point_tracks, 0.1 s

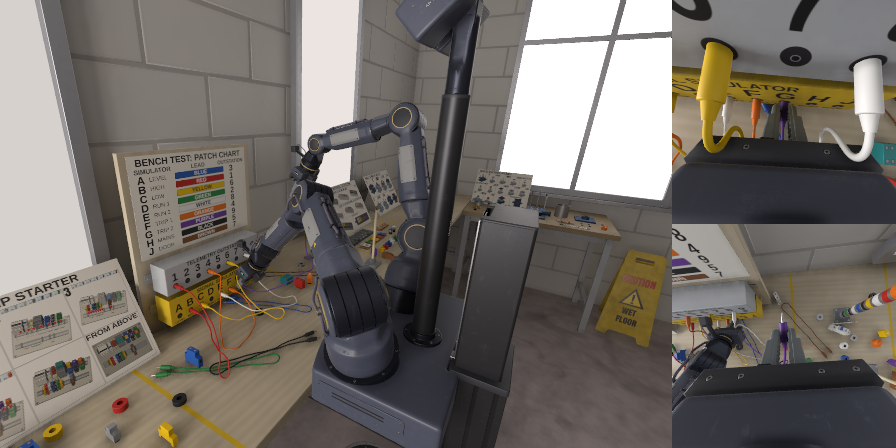R -156 -113 1242, -46 73 51, 52 -25 82, 11. L -345 220 1206, -55 64 54, 51 -25 82, 11. Base. Camera 679, 4 -95 -32
0: (306.8, 167.4, 1.181)
1: (291.1, 194.0, 1.229)
2: (296.2, 192.5, 1.255)
10: (254.5, 264.0, 1.142)
11: (244.0, 281.1, 1.219)
12: (237.8, 284.5, 1.194)
base: (0.000, 0.000, 0.000)

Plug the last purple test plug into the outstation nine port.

0: (306.8, 167.4, 1.181)
1: (292.1, 193.7, 1.234)
2: (295.4, 192.8, 1.250)
10: (254.7, 264.0, 1.142)
11: (243.2, 281.7, 1.215)
12: (239.1, 283.9, 1.198)
